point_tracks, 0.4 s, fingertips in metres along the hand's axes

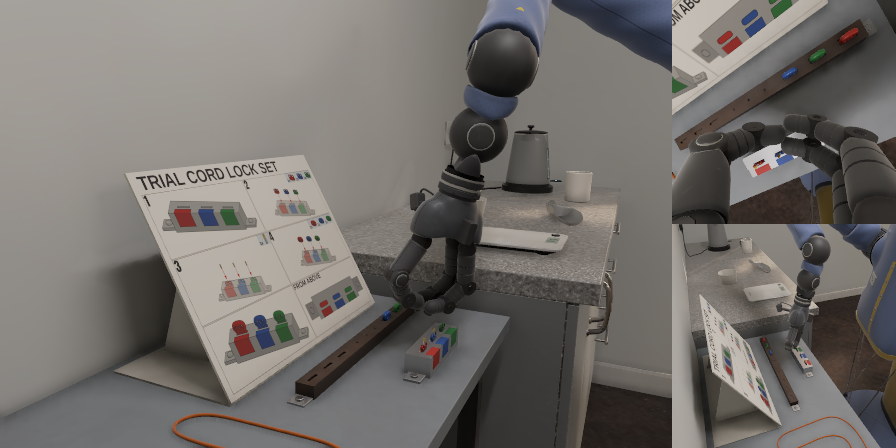R 123 123 841, -26 93 26, 85 10 51, 0, tips 0 -10 158, 15 9 160, -15 7 159. Camera 334, 1 -98 -18
0: (443.8, 231.6, 0.809)
1: (412.9, 306.7, 0.836)
2: (423.5, 307.0, 0.846)
3 thumb: (0.000, -0.010, 0.158)
4 index: (0.015, 0.009, 0.160)
5 middle: (-0.015, 0.007, 0.159)

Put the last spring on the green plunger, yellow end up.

0: (470.7, 239.9, 0.799)
1: (439.4, 315.9, 0.826)
2: (449.8, 316.0, 0.836)
4 index: (0.015, 0.008, 0.159)
